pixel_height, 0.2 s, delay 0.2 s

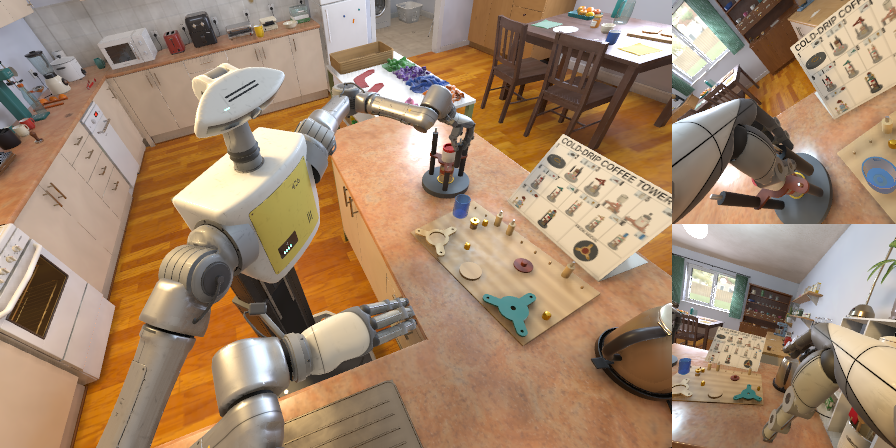R -1 511 259, 44 77 46, 85 -52 5, 104, tips 9 -10 133, 25 112 135, 7 113 135, -11 113 131. L 370 669 999, 2 100 1, -92 2 -38, 12, tips 16 -37 133, 25 -65 135, 5 -65 134, -11 -46 60. Base. Camera 927, -9 71 70, 99 13 0

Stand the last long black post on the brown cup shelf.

R373319417t500500500i500500500r500500500 L451143250501498500488t497469486i498516493m500516492r500500500
